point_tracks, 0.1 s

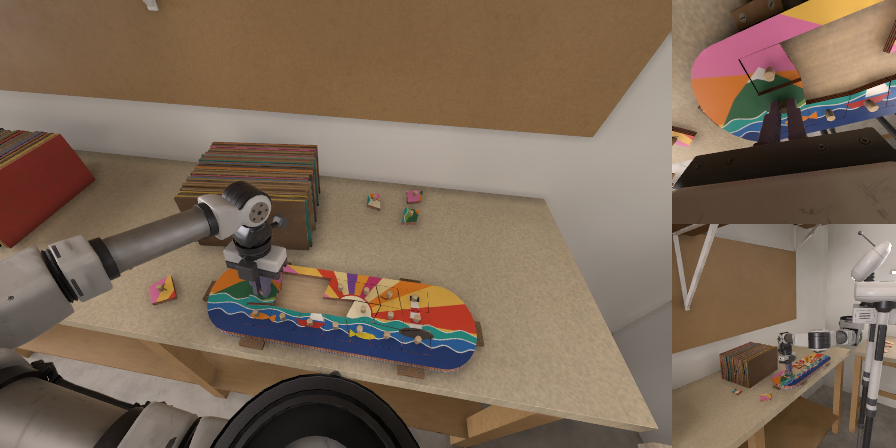R -161 143 615, -5 79 61, 96 20 -18, 10. Base. Head -10 47. Camera 594, 0 -68 -73
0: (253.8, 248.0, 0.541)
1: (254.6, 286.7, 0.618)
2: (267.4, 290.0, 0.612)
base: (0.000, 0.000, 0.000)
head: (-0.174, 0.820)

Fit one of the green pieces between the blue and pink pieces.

0: (254.2, 249.3, 0.544)
1: (257.1, 288.2, 0.620)
2: (265.6, 290.4, 0.616)
head: (-0.172, 0.820)
